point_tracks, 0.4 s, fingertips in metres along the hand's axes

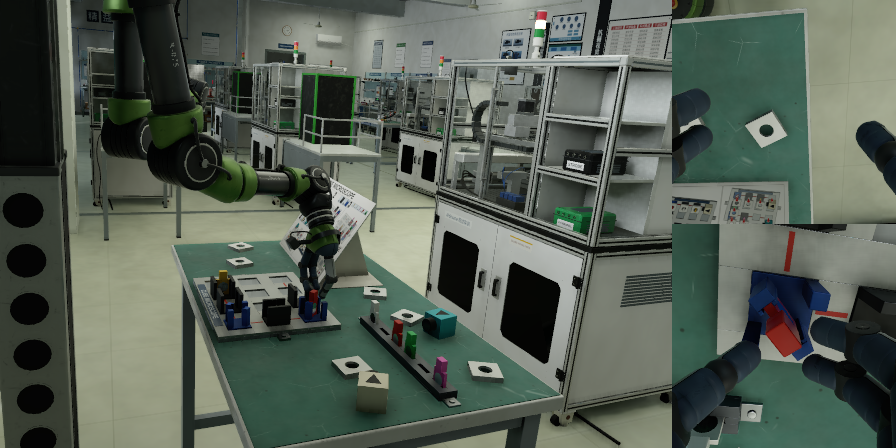R -43 146 1282, -11 96 27, -58 -28 77, 26, tips 0 -22 146, 12 24 147, -12 18 146. L -443 -184 1737, -7 97 24, -21 -25 95, 84, tips 0 52 146, 12 -50 147, -12 -50 147. Base. Camera 530, 7 -97 -24
0: (321.5, 237.1, 1.250)
1: (321.8, 290.9, 1.265)
2: (310.7, 283.5, 1.300)
3 thumb: (0.000, -0.022, 0.146)
4 index: (0.012, 0.024, 0.147)
5 middle: (-0.012, 0.018, 0.146)
10: (191.9, 124.1, 1.708)
11: (192.2, 160.9, 1.787)
12: (191.0, 166.1, 1.688)
13 thumb: (0.000, 0.052, 0.146)
14 index: (0.012, -0.050, 0.147)
15 middle: (-0.012, -0.050, 0.147)
base: (0.000, 0.000, 0.000)

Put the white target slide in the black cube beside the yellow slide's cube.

0: (344.9, 226.3, 1.241)
1: (344.8, 282.2, 1.245)
2: (334.6, 272.4, 1.299)
3 thumb: (0.000, -0.030, 0.146)
4 index: (0.012, 0.029, 0.146)
5 middle: (-0.012, 0.028, 0.146)
10: (191.9, 124.1, 1.708)
11: (192.2, 160.8, 1.787)
12: (191.0, 166.0, 1.687)
13 thumb: (0.000, 0.052, 0.145)
